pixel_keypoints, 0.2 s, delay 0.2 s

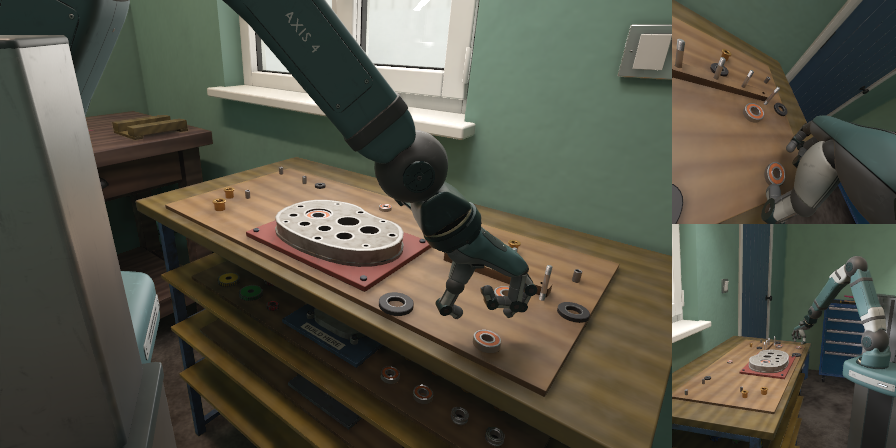R 190 120 560, -1 91 42, 100 -2 5, 35, tips 15 13 111, 15 81 112, 6 44 74. Base. Camera 385, 1 -91 -41

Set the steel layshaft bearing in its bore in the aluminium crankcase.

R669534484631659486676658484t500500500i500500500m500500500 B500500500
